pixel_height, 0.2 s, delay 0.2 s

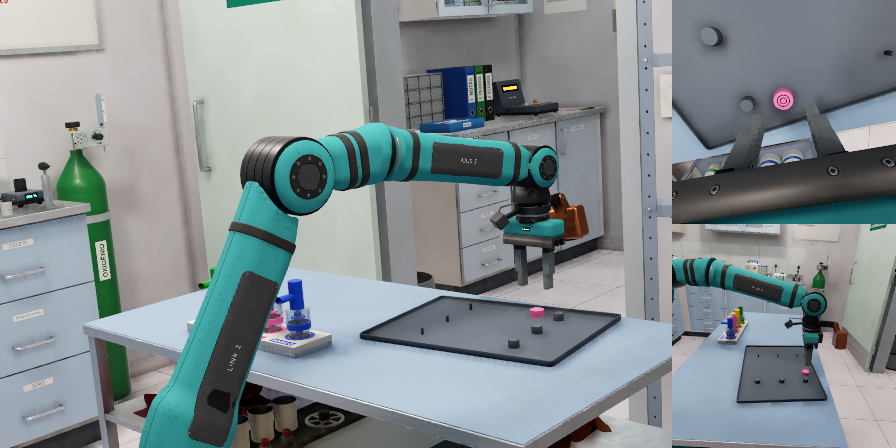R 350 456 1782, -1 100 0, -70 -1 71, 47. Camera 530, -1 17 98, 100 8 0

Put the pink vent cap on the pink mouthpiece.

R536304026500500500500
